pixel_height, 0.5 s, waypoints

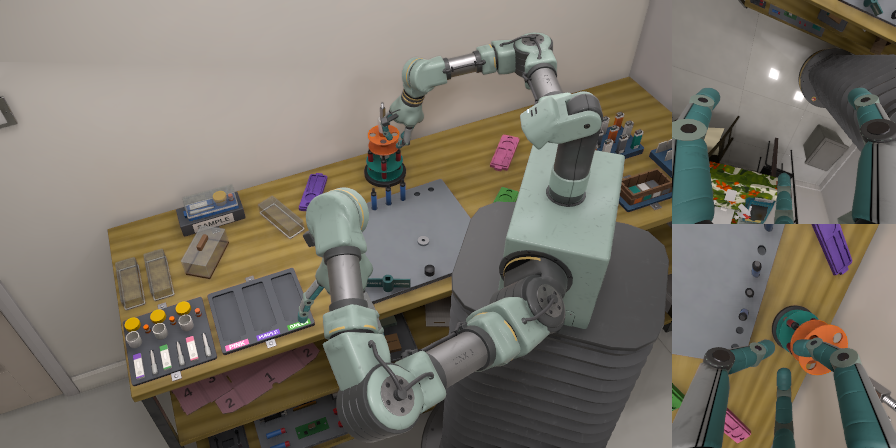R 72 1228 1468, -26 96 11, -19 -16 97, 29, tips 0 -20 146, 17 10 147, -24 14 147. L -57 966 700, 0 100 0, 36 0 93, 142, tips 0 82 147, 71 -41 147, -71 -41 147. Base. Camera 1429, -6 73 68, 100 8 0

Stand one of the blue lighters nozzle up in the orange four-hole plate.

R401169131486507471496t500500501i501501501m505497500 L348308464 B500500500
